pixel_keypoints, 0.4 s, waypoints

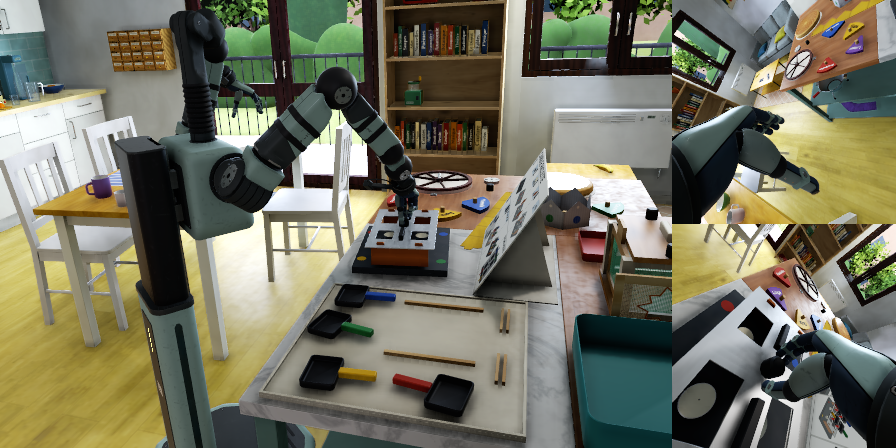R 191 -15 1574, 5 93 36, 38 -35 86, 35, tips 13 16 105, 20 63 105, 5 63 105, -8 34 55. L -299 -375 1904, 5 93 36, -86 23 -46, 81, tips 13 10 103, 18 -89 104, 3 -89 105, -11 -90 102. Base. Camera 1518, -5 -93 -36

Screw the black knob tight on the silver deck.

R567429501573496498562486503t500499500i500500500m500500500r500500500 L407279500 B500500500
